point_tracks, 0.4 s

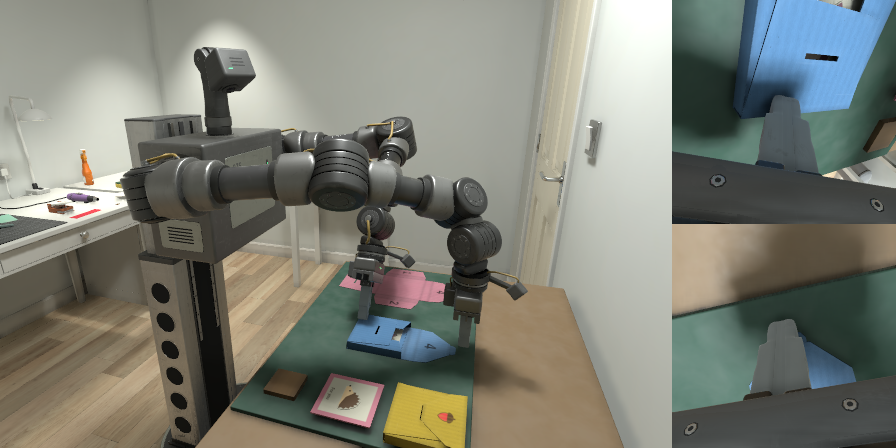R 255 231 809, 1 95 32, -33 31 -89, 0. L 61 201 905, -15 98 -16, -30 -20 -94, 0. Base. Camera 521, -1 -95 -32
0: (468.6, 284.5, 0.770)
1: (463.2, 335.8, 0.818)
2: (462.7, 341.4, 0.800)
10: (369.7, 259.7, 0.924)
11: (361.2, 313.0, 0.896)
12: (363.3, 312.9, 0.914)
base: (0.000, 0.000, 0.000)

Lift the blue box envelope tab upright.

0: (467.5, 294.6, 0.777)
1: (462.2, 345.0, 0.824)
2: (461.7, 350.8, 0.806)
10: (370.0, 262.1, 0.924)
11: (361.6, 315.4, 0.897)
12: (363.7, 315.2, 0.916)
